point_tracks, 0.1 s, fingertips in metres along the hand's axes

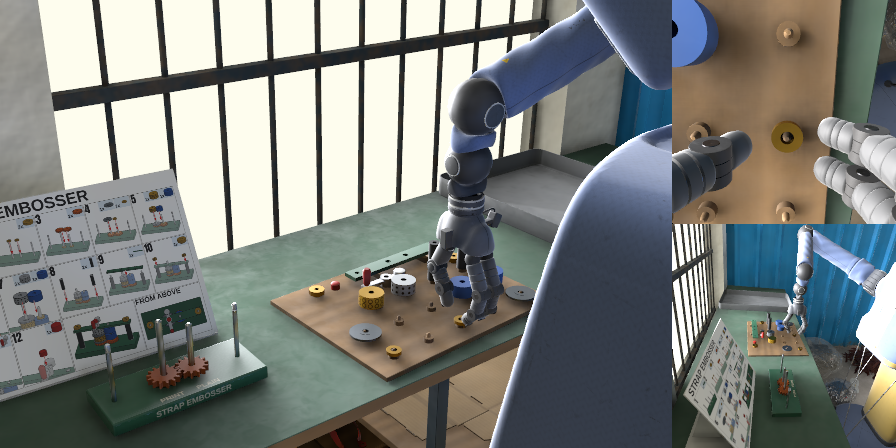R 219 140 1456, 1 92 39, 58 31 -75, 45, tips 0 -34 177, 15 33 178, -15 34 178. Camera 1581, 0 -92 -40
0: (463.2, 240.5, 1.409)
1: (447.2, 295.8, 1.481)
2: (473.1, 310.2, 1.431)
3 thumb: (0.000, -0.034, 0.177)
4 index: (0.015, 0.033, 0.178)
5 middle: (-0.015, 0.034, 0.178)

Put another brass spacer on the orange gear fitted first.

0: (462.5, 251.3, 1.417)
1: (447.7, 306.4, 1.487)
2: (470.8, 319.7, 1.442)
3 thumb: (0.000, -0.029, 0.177)
4 index: (0.015, 0.028, 0.178)
5 middle: (-0.015, 0.029, 0.178)
